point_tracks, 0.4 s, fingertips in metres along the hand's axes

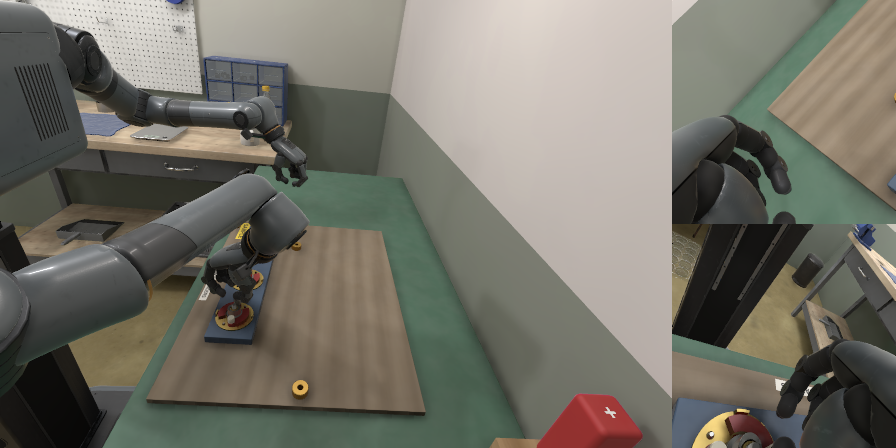R -204 140 633, -9 86 51, -88 -31 36, 6, tips 17 31 108, 25 62 109, 6 44 74, -13 40 66. L -134 -117 971, -10 86 51, -96 -21 17, 5, tips 17 -31 107, 25 -62 109, 6 -43 74, -13 -40 67. Base. Camera 512, 10 -86 -51
0: (225.6, 244.2, 0.573)
1: (235.3, 297.7, 0.629)
2: (225.2, 292.6, 0.638)
3 thumb: (0.017, 0.031, 0.108)
4 index: (0.025, 0.062, 0.109)
5 middle: (0.006, 0.044, 0.074)
6 ring: (-0.013, 0.040, 0.066)
10: (291.0, 144.1, 0.910)
11: (286.0, 182.8, 0.973)
12: (293.8, 184.4, 0.969)
13 thumb: (0.017, -0.031, 0.107)
14 index: (0.025, -0.062, 0.109)
15 middle: (0.006, -0.043, 0.074)
16 ring: (-0.013, -0.040, 0.067)
base: (0.000, 0.000, 0.000)

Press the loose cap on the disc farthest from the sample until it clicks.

0: (225.5, 249.9, 0.579)
1: (235.2, 302.4, 0.635)
2: (225.1, 297.2, 0.645)
5 middle: (0.006, 0.044, 0.075)
10: (290.9, 144.1, 0.911)
11: (285.9, 182.9, 0.973)
12: (293.8, 184.4, 0.969)
13 thumb: (0.017, -0.031, 0.108)
14 index: (0.025, -0.061, 0.109)
15 middle: (0.006, -0.043, 0.075)
